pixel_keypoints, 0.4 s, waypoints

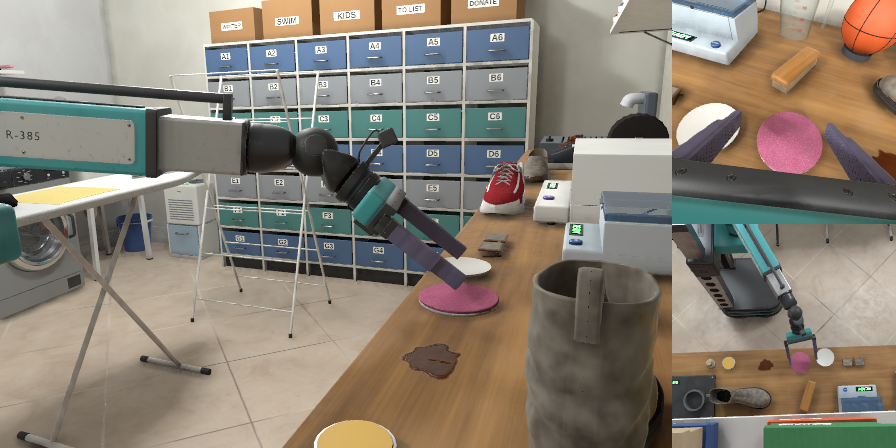R 178 57 823, 79 62 -3, -22 24 -94, 128. Camera 1191, -4 -97 -24

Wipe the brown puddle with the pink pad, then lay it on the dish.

R554485495618539495617585494
